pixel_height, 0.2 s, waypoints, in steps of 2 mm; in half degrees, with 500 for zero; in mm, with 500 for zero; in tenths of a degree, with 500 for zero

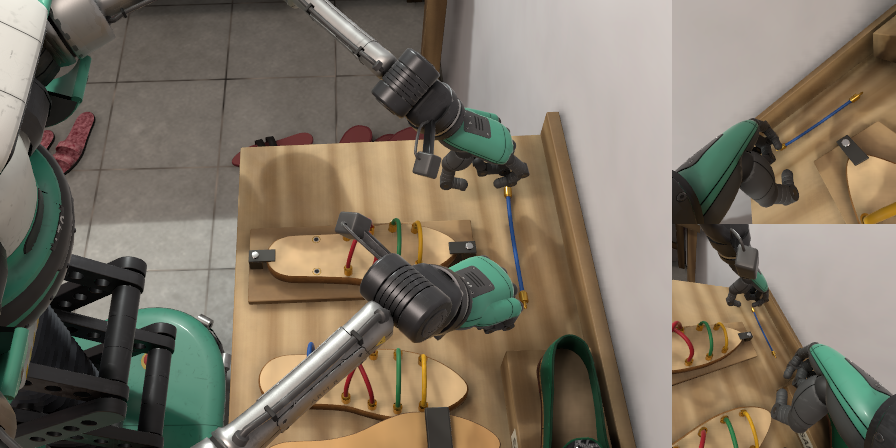R 115 819 395, 0 100 0, 80 0 60, 8, tips 18 31 106, 18 63 108, 6 43 74, -10 40 66, -22 39 59. L 163 898 625, 0 100 -1, -100 0 -2, 19, tips 17 -24 107, 17 -73 108, 6 -44 74, -10 -40 66, -21 -39 60. Base. Camera 1813, -3 84 54, 100 3 0

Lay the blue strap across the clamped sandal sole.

R461316497500500500501t499500500i500500500m500500500r500500500l500500500 L477187458500500500493t500496500i500505500m500499499r500500500l500500500 B500500500
